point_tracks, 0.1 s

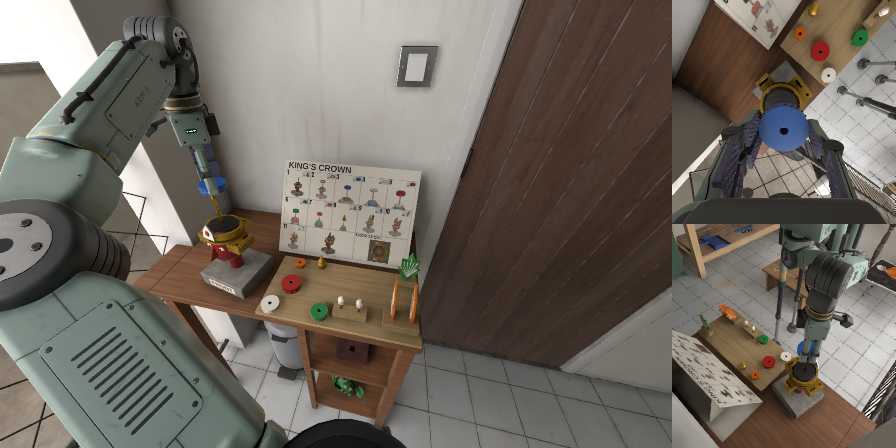R -280 -96 532, 0 79 62, 44 55 -71, 55. Camera 568, 0 -79 -61
0: (190.1, 124.4, 0.458)
1: (209.2, 173.4, 0.559)
2: (211.5, 187.7, 0.505)

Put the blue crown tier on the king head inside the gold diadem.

0: (186.2, 126.4, 0.462)
1: (206.1, 175.7, 0.559)
2: (207.7, 188.1, 0.512)
